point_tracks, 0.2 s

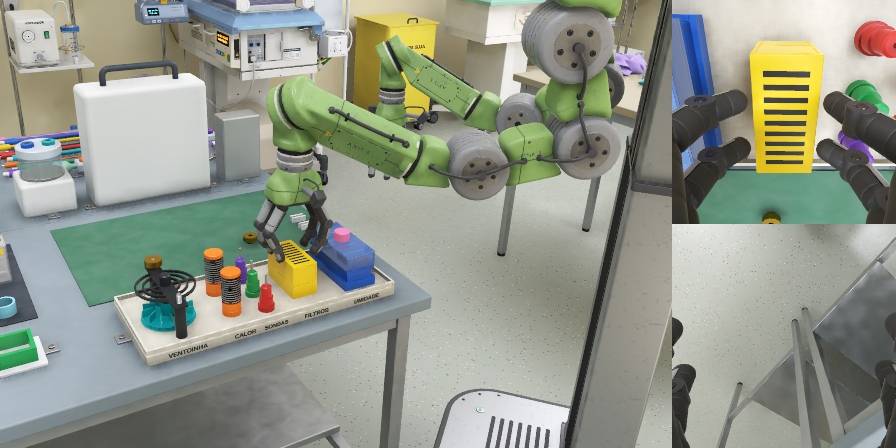R 123 -145 1677, -3 90 43, -33 39 -86, 126, tips 18 -74 147, 18 74 147, -18 74 147, -18 -74 147. L -74 40 1219, -5 90 43, -86 18 -47, 48, tips 19 33 145, 18 -31 146, -18 -31 146, -18 32 146. Base. Camera 650, 3 -90 -43
0: (390.0, 112.9, 1.625)
1: (394.9, 152.4, 1.739)
2: (378.4, 172.1, 1.614)
3: (0.018, -0.074, 0.147)
4: (0.018, 0.074, 0.147)
5: (-0.018, 0.074, 0.147)
6: (-0.018, -0.074, 0.147)
10: (293.4, 181.9, 1.168)
11: (274.1, 250.1, 1.203)
12: (309.3, 242.4, 1.235)
13: (0.019, 0.033, 0.145)
14: (0.018, -0.031, 0.146)
15: (-0.018, -0.031, 0.146)
16: (-0.018, 0.032, 0.146)
base: (0.000, 0.000, 0.000)

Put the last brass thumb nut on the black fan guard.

0: (389.9, 113.0, 1.626)
1: (394.9, 152.5, 1.740)
2: (378.4, 172.2, 1.614)
10: (293.2, 178.4, 1.165)
11: (273.3, 247.1, 1.200)
12: (309.9, 239.2, 1.233)
13: (0.019, 0.034, 0.146)
14: (0.018, -0.033, 0.146)
15: (-0.018, -0.033, 0.146)
16: (-0.018, 0.034, 0.146)
